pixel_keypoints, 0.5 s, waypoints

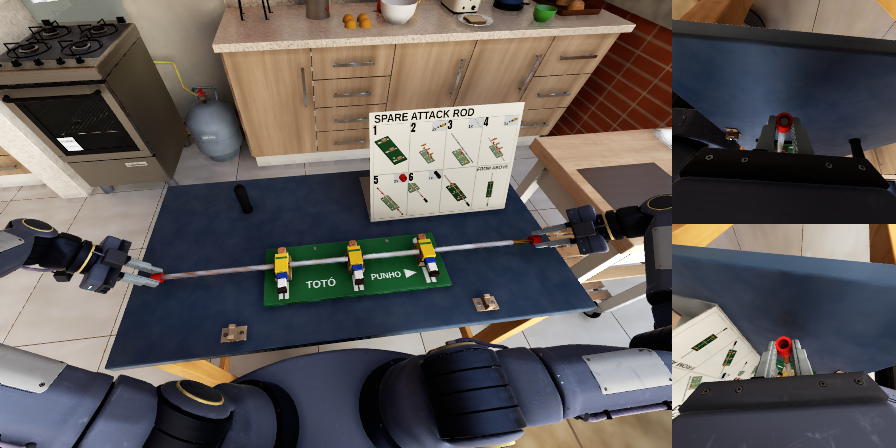R 536 40 720, -65 26 72, 10 96 -25, 21. L -437 127 654, 61 42 67, -11 -80 60, 21. Base. Camera 638, 0 -60 -80

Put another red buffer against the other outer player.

R718505492662521488665531494 L345542520393561509392572528 B500500500
